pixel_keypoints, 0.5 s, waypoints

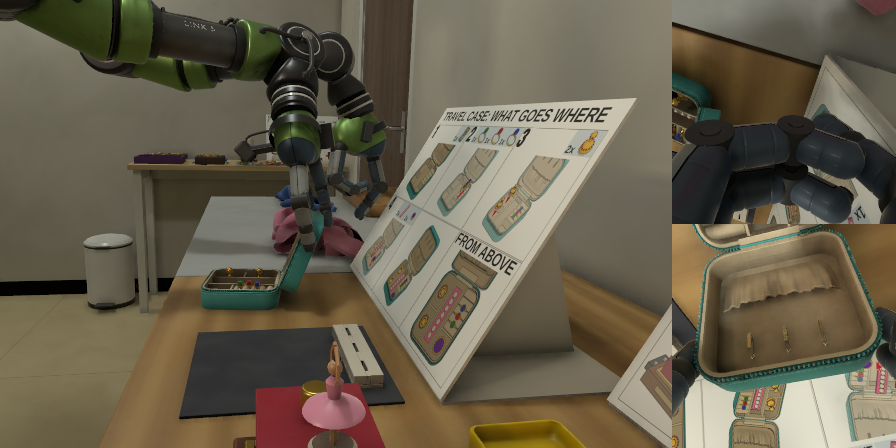R -30 5 685, 16 97 20, 8 -22 97, 98, tips 0 -54 147, 12 57 148, -12 65 147. L 16 -28 821, -19 98 -5, 93 20 31, 0, tips 0 26 145, 12 23 103, -12 22 100. Base. Camera 1040, 3 -98 -20

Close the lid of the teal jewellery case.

R451362498461511509472486488t500503500i500496500m500500500 L523364500t500499500i500500497m500499497 B500500500
